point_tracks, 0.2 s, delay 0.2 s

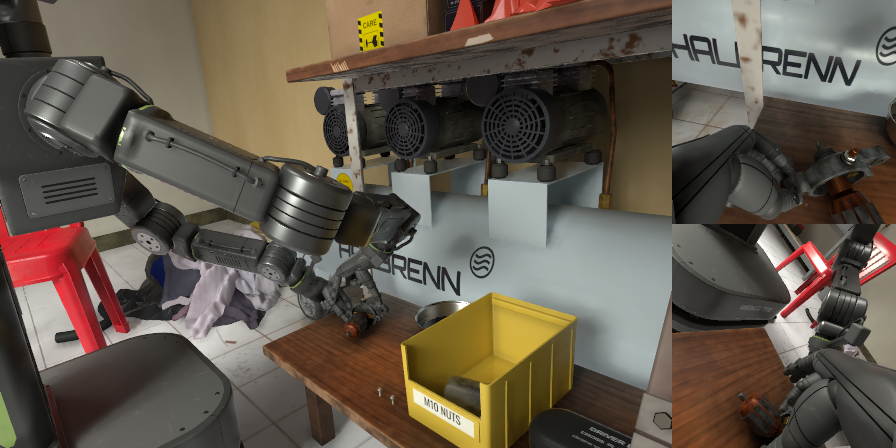R 41 155 897, 15 93 33, -89 -2 46, 81, tips 12 -10 103, 20 89 104, 6 89 105, -9 33 59, -18 32 54. L 26 205 999, 59 77 -25, -41 2 -91, 8, tips 13 -27 105, 20 -45 105, 6 -49 106, -9 -36 47, -18 -35 43. Camera 727, -11 -96 -26
0: (347.2, 245.6, 0.857)
1: (378.9, 303.0, 0.874)
2: (333.2, 297.8, 0.920)
3: (0.012, -0.010, 0.103)
4: (0.020, 0.089, 0.104)
5: (0.006, 0.089, 0.105)
6: (-0.009, 0.033, 0.059)
7: (-0.018, 0.032, 0.054)
10: (315.9, 271.8, 1.029)
11: (344.3, 316.1, 0.986)
12: (349.2, 313.5, 1.012)
13: (0.013, -0.027, 0.105)
14: (0.020, -0.045, 0.105)
15: (0.006, -0.049, 0.106)
16: (-0.009, -0.036, 0.047)
17: (-0.018, -0.035, 0.043)

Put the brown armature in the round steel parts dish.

0: (346.6, 249.0, 0.863)
1: (374.6, 305.6, 0.884)
2: (335.9, 301.0, 0.923)
3: (0.012, 0.002, 0.104)
4: (0.020, 0.079, 0.105)
5: (0.006, 0.077, 0.105)
6: (-0.008, 0.034, 0.056)
7: (-0.018, 0.033, 0.051)
10: (315.9, 271.8, 1.029)
11: (345.1, 315.7, 0.990)
12: (348.6, 313.9, 1.008)
13: (0.018, -0.044, 0.099)
14: (0.018, -0.038, 0.102)
15: (0.005, -0.044, 0.103)
